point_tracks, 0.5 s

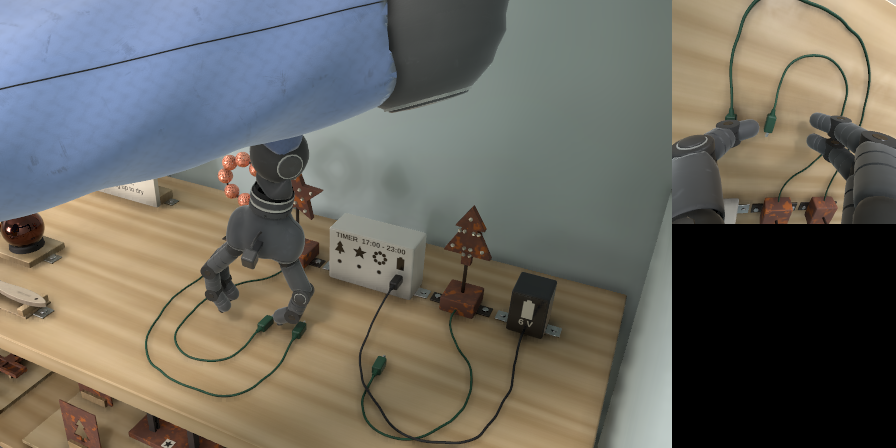R -123 123 1011, -19 82 55, -94 -31 13, 63, tips 0 -44 171, 15 42 174, -15 42 174. Base. Camera 646, 1 -87 -49
0: (263.9, 240.7, 0.945)
1: (279.0, 313.4, 1.005)
2: (228.1, 295.6, 1.016)
3: (0.000, -0.044, 0.171)
4: (0.015, 0.042, 0.174)
5: (-0.015, 0.042, 0.174)
base: (0.000, 0.000, 0.000)

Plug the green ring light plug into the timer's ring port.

0: (274.4, 250.7, 0.945)
1: (291.1, 323.6, 1.004)
2: (235.7, 304.1, 1.016)
3: (0.000, -0.047, 0.175)
4: (0.015, 0.046, 0.177)
5: (-0.015, 0.045, 0.177)
